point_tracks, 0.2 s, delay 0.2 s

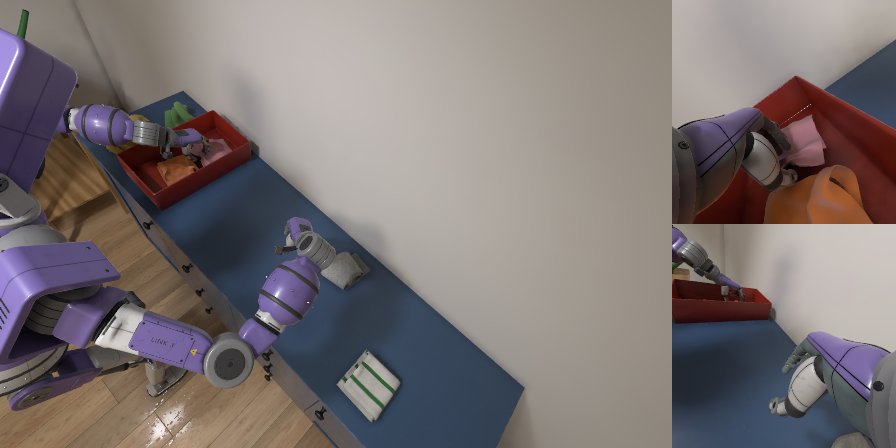R -146 49 969, -46 41 79, 1 -89 46, 26, tips 15 18 124, 15 75 125, 6 43 74, -10 40 66. L -501 -254 1211, -3 41 91, -69 65 -32, 30, tips 15 -24 124, 24 -69 125, 6 -70 125, -10 -40 66. Base. Camera 1000, 16 -53 -83
0: (300.5, 223.0, 0.874)
1: (284.5, 246.8, 0.958)
2: (285.8, 232.6, 0.980)
3: (0.015, 0.018, 0.124)
4: (0.015, 0.075, 0.125)
5: (0.006, 0.043, 0.074)
6: (-0.010, 0.040, 0.066)
10: (186.1, 132.1, 1.101)
11: (192.8, 157.9, 1.203)
12: (204.1, 149.8, 1.219)
13: (0.015, -0.024, 0.124)
14: (0.024, -0.069, 0.125)
15: (0.006, -0.070, 0.125)
16: (-0.010, -0.040, 0.066)
base: (0.000, 0.000, 0.000)

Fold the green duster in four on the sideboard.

0: (300.5, 223.0, 0.874)
1: (284.5, 246.8, 0.959)
2: (285.8, 232.6, 0.980)
3: (0.015, 0.019, 0.124)
5: (0.006, 0.044, 0.074)
6: (-0.010, 0.040, 0.067)
10: (183.5, 130.9, 1.092)
11: (189.9, 157.5, 1.191)
12: (201.5, 149.5, 1.208)
